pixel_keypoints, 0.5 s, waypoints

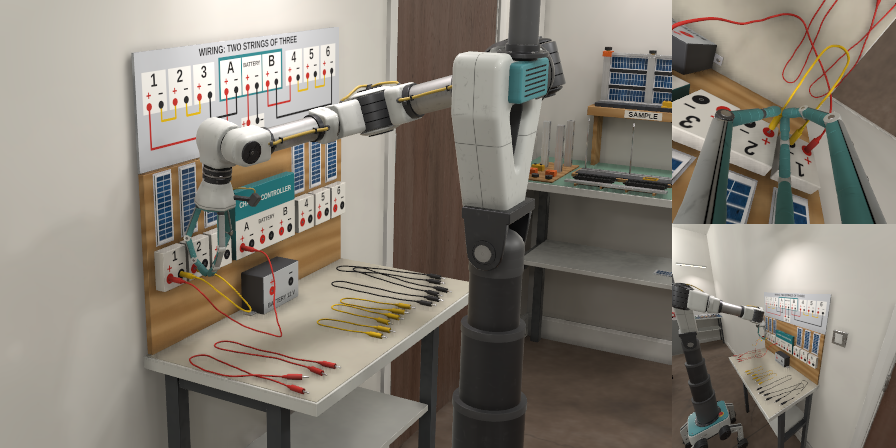R -269 99 2072, -12 93 34, -51 23 -83, 2, tips 0 -12 199, 3 2 199, -5 5 199. Base. Camera 1631, 0 -96 -27

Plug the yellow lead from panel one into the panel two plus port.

R382490497373563500368565502t500507498i492496497m509494496 B500500500
